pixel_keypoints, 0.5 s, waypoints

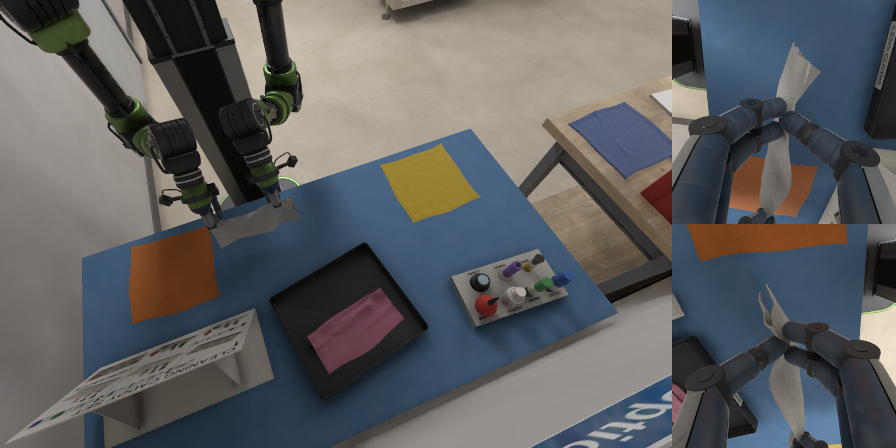R -314 -14 842, 3 47 88, -29 -84 46, 0, tips 0 -7 143, 12 7 145, -12 7 145. L -166 -66 864, 2 47 88, 42 80 -43, 0, tips 0 6 143, 12 -6 145, -12 -7 146. Base. Camera 1738, -3 -47 -88

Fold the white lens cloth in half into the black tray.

R361452500380497498379484502t500503499i500497499m500498499 L428421500t500497499i500502499m500504499 B500500500
